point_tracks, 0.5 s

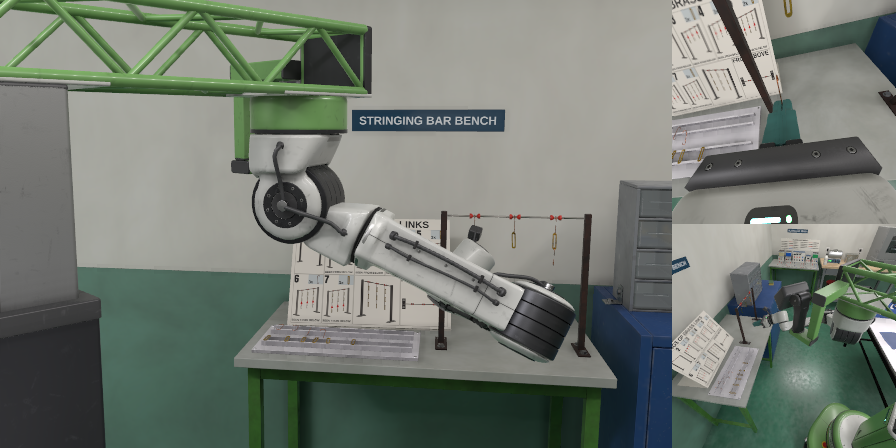R 282 135 1499, 13 27 95, 99 2 -14, 0. Base. Camera 1337, 0 -99 -14
0: (465.6, 273.3, 1.384)
1: (457.8, 284.0, 1.500)
2: (467.2, 284.3, 1.497)
base: (0.000, 0.000, 0.000)

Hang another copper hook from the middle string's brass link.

0: (513.4, 276.1, 1.389)
1: (503.0, 271.7, 1.509)
2: (512.4, 272.0, 1.506)
